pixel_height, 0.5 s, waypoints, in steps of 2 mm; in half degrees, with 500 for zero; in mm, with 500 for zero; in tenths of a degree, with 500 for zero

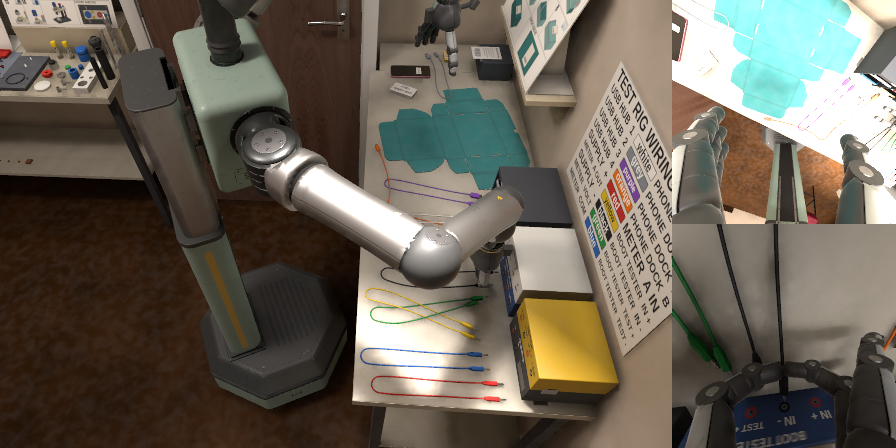R 335 1050 664, 6 99 13, 3 -13 99, 0, tips 0 -10 129, 23 91 139, 0 7 131, -23 91 138. L 252 729 1134, 0 100 0, 36 0 -93, 126, tips 0 76 145, 23 -74 147, 0 -74 147, -23 -74 147. Base. Camera 1891, -2 79 62, 100 2 0

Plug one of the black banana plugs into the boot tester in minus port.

R478271421t500503499i500505496m500494497r500501500 L438053581500500500500 B500500500
